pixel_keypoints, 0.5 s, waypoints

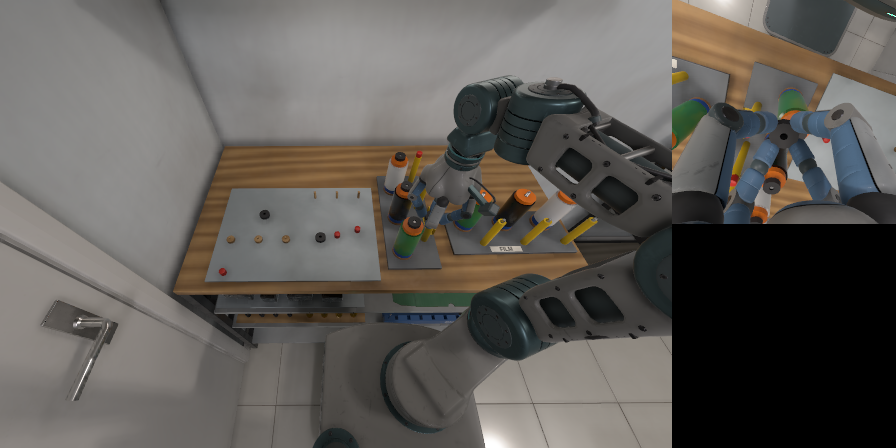R 218 -21 596, -1 57 82, -90 -36 24, 25, tips 0 -23 157, 23 0 157, 0 21 158, -22 0 157. Base. Head 2 55. Camera 687, 0 -57 -82

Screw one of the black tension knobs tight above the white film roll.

R700400563675461560661458547t500515493i478500488m500476487r521500489 B500500500
